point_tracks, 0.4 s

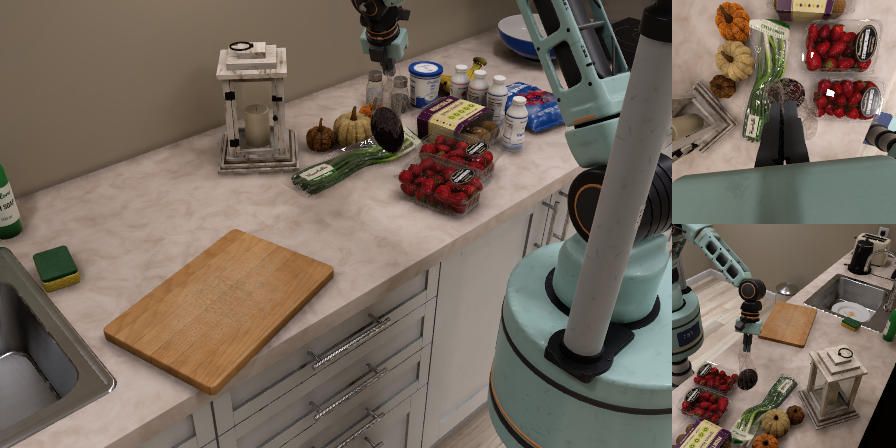R 119 -320 1500, 18 53 83, 91 24 -35, 2. Camera 836, 0 -82 -57
0: (382.4, 35.0, 1.401)
1: (384.7, 75.7, 1.504)
2: (394.1, 77.3, 1.496)

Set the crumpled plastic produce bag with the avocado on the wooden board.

0: (382.6, 26.8, 1.390)
1: (384.3, 68.3, 1.493)
2: (395.1, 70.1, 1.485)
